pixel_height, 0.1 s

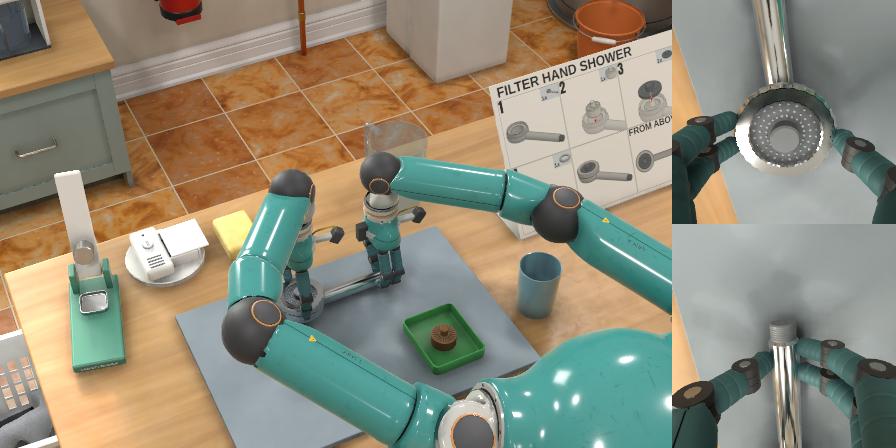R 48 1315 1286, 0 100 0, 42 0 -91, 17, tips 0 -16 145, 12 17 145, -12 18 146. L -96 1292 1219, 0 100 1, 25 1 -97, 76, tips 0 48 146, 12 -45 147, -12 -44 147. Base. Camera 1351, -2 68 73, 100 2 0

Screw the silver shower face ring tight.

R379272035500500500486t500530484i500473486m500474487 L299290059500521500485t500476497i500521497m500519498
